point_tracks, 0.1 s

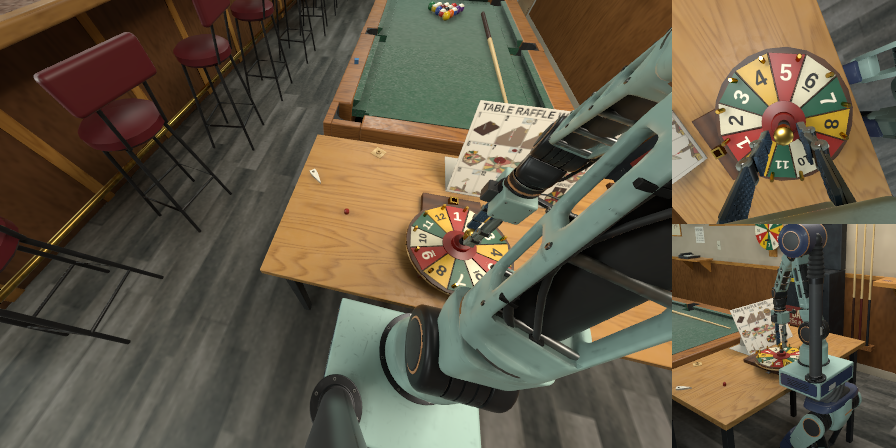R 363 21 590, 0 52 85, -43 77 -47, 46. Base. Camera 660, 0 -52 -86
0: (501.3, 204.0, 0.488)
1: (474.3, 221.4, 0.606)
2: (470.8, 241.1, 0.575)
base: (0.000, 0.000, 0.000)

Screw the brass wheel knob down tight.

0: (501.5, 204.2, 0.487)
1: (474.2, 221.4, 0.606)
2: (471.0, 241.2, 0.575)
